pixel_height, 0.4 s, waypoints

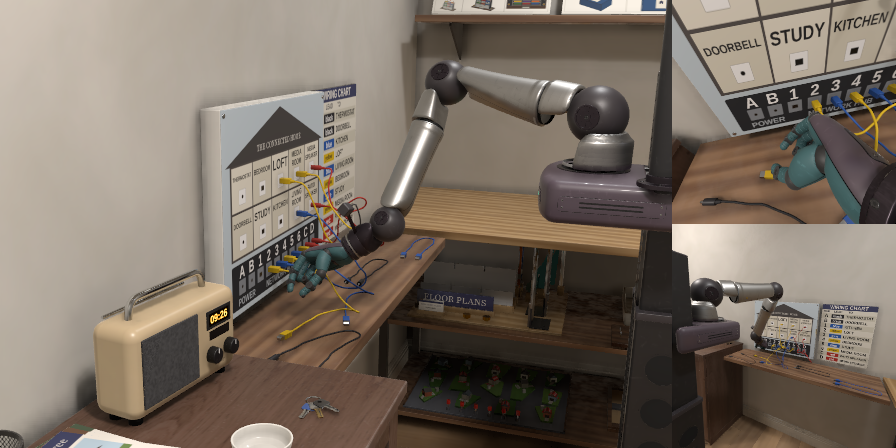R -76 525 1570, -50 72 -49, -70 0 71, 13, tips 15 27 124, 15 66 125, 6 43 74, -10 40 66, -21 39 59. Base. Camera 624, 0 24 97, 100 -1 0

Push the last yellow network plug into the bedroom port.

R294302065500473500501t500500500i500500500m500500500r500500500l500500500 B500500500
